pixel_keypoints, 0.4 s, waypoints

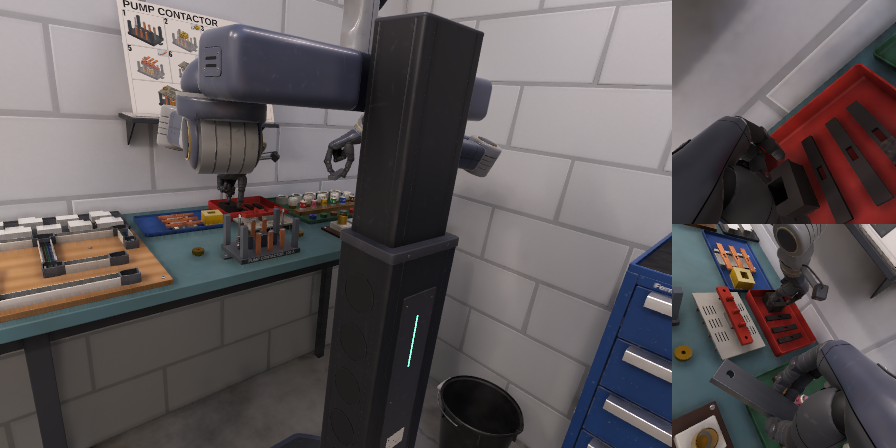R 7 -160 1163, -10 95 31, -96 -17 22, 18, tips 15 29 125, 24 63 126, 6 63 125, -10 43 56, -22 42 51. L -339 -75 1245, -15 95 27, 63 30 -71, 41, tips 15 -8 124, 14 -85 125, 6 -43 73, -10 -41 63, -21 -39 57. Base. Camera 390, 9 -95 -31

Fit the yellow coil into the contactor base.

R505362498505422500497421497t502525491i498486495m500488495r500500500l500500500 L401385476401443472394435482t499500500i500499500m500500501r500501502l500500502 B500500500
